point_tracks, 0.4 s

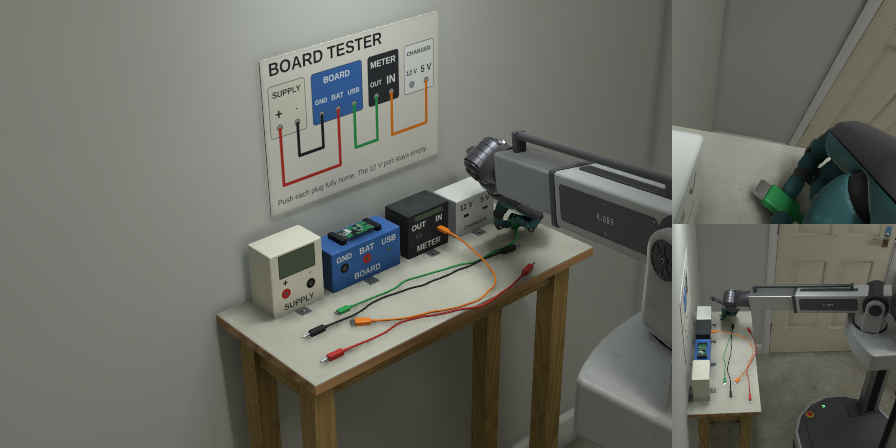R 362 10 2194, -13 74 66, 96 -8 27, 0, tips 18 34 104, 19 61 104, 7 33 74, -8 30 67, -17 31 59. Base. Camera 1041, -4 -89 -46
0: (526.5, 182.9, 2.115)
1: (507.5, 228.3, 2.192)
2: (516.5, 227.5, 2.197)
3: (0.018, 0.034, 0.104)
4: (0.019, 0.061, 0.104)
5: (0.007, 0.033, 0.074)
6: (-0.008, 0.030, 0.067)
7: (-0.017, 0.031, 0.059)
base: (0.000, 0.000, 0.000)

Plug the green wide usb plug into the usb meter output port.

0: (528.8, 183.8, 2.114)
1: (505.5, 229.1, 2.187)
2: (513.0, 227.1, 2.197)
3: (0.019, 0.039, 0.101)
4: (0.020, 0.055, 0.101)
5: (0.007, 0.033, 0.071)
6: (-0.009, 0.030, 0.063)
7: (-0.017, 0.031, 0.057)
